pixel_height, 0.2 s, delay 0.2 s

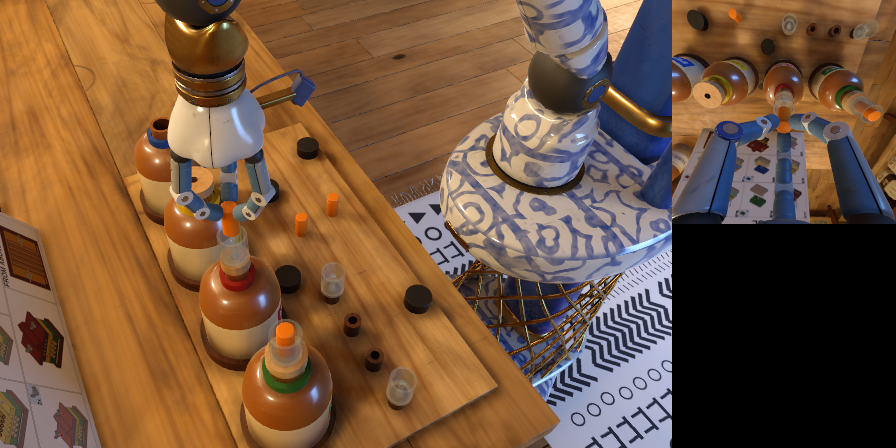R -92 464 414, 0 100 -1, 3 -1 -100, 13, tips 0 -15 146, 13 7 146, -12 7 146. Base. Camera 744, 4 76 64, 100 -5 0

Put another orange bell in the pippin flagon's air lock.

R226207274501500497487t500508496i490494495m510494494
